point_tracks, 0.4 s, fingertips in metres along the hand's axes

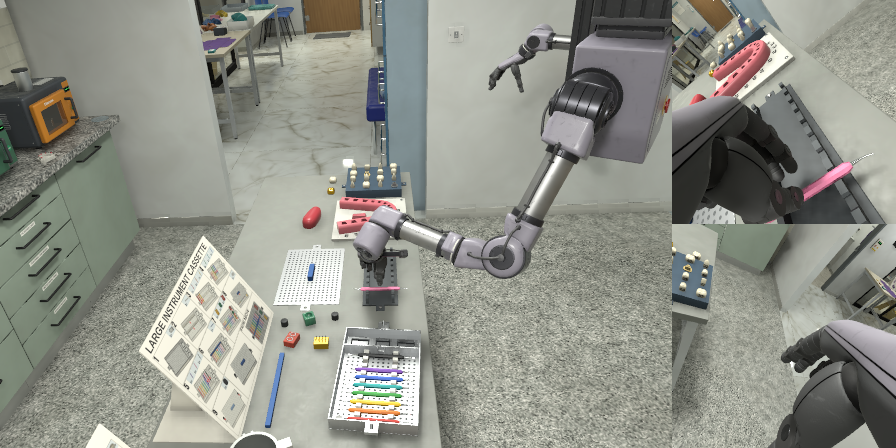R 655 -524 2032, 8 86 50, -81 -24 53, 96, tips 15 -12 123, 26 105 124, 5 106 125, -16 106 122, -40 102 103. L 124 153 1493, 8 85 52, -7 53 -85, 13, tips 15 -33 124, 22 -61 126, 5 -61 125, -11 -40 66, -27 -38 60. Base. Camera 946, -8 -86 -50
0: (508.0, 55.2, 1.972)
1: (520.3, 88.5, 2.001)
2: (490.7, 85.5, 2.063)
3 thumb: (0.015, -0.012, 0.123)
4 index: (0.026, 0.105, 0.124)
5 middle: (0.005, 0.106, 0.125)
6 ring: (-0.016, 0.106, 0.122)
7 little: (-0.040, 0.102, 0.103)
10: (377.2, 241.8, 1.430)
11: (378.8, 280.6, 1.479)
12: (378.8, 273.4, 1.507)
13 thumb: (0.015, -0.033, 0.124)
14 index: (0.022, -0.061, 0.126)
15 middle: (0.005, -0.061, 0.125)
16 ring: (-0.011, -0.040, 0.066)
17 little: (-0.027, -0.038, 0.060)
base: (0.000, 0.000, 0.000)

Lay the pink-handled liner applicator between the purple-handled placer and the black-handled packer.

0: (508.0, 55.2, 1.972)
1: (520.3, 88.6, 2.001)
2: (490.7, 85.6, 2.063)
10: (377.8, 247.5, 1.437)
11: (379.3, 286.0, 1.486)
12: (379.3, 278.7, 1.514)
13 thumb: (0.015, -0.032, 0.124)
